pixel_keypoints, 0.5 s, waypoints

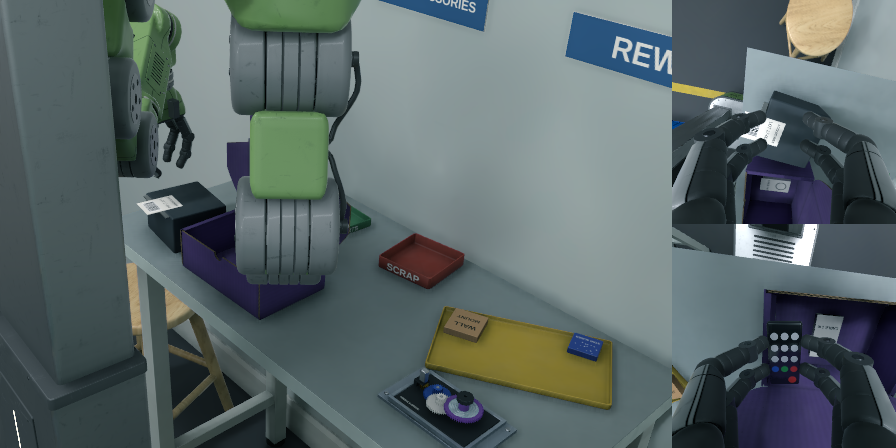R -89 31 1325, -4 88 48, -77 -33 54, 33, tips 18 -24 146, 18 26 146, -18 25 146, -18 -24 146. L -324 -114 1499, -5 87 49, 61 -36 71, 40, tips 18 28 147, 18 -28 147, -18 -28 147, -18 28 147. Base. Camera 1581, 5 -87 -48

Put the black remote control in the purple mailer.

R417454558423552558409538553t500508497i500487496m500488497r500512496 L322317500337401499315414502t500500500i500500500m500500500r500500500 B500500500
